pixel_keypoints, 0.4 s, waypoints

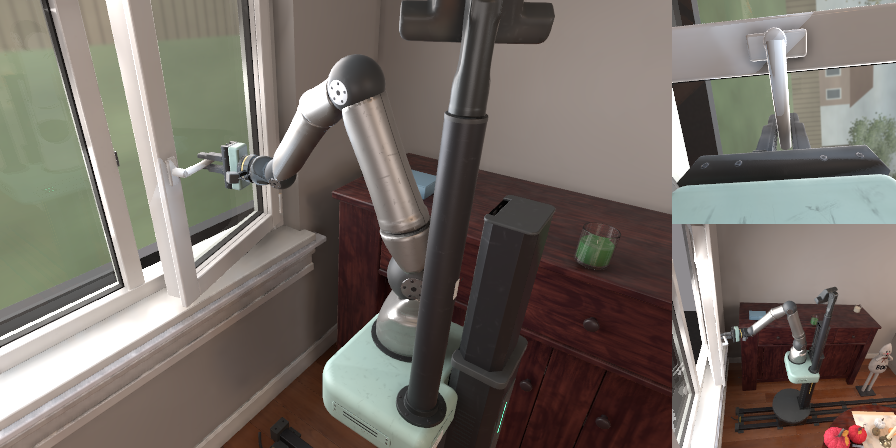R -342 -164 1110, -93 -18 32, 1 -88 -47, 17. Base. Camera 1559, 1 -88 -47

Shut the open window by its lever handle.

R357407523331398541329387548 B500500500
